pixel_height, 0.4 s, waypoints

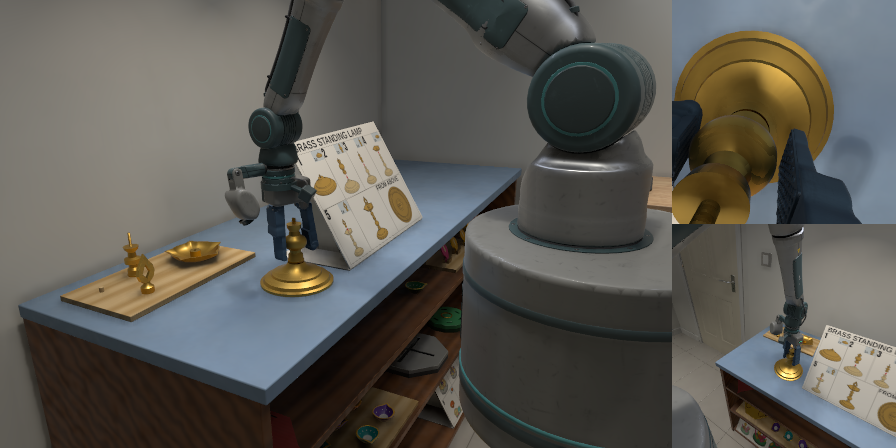R -116 368 999, 0 100 0, -81 0 -59, 56. Base. Camera 439, -1 30 95, 100 3 0

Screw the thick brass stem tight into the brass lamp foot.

R293253072501393500500 B500500500
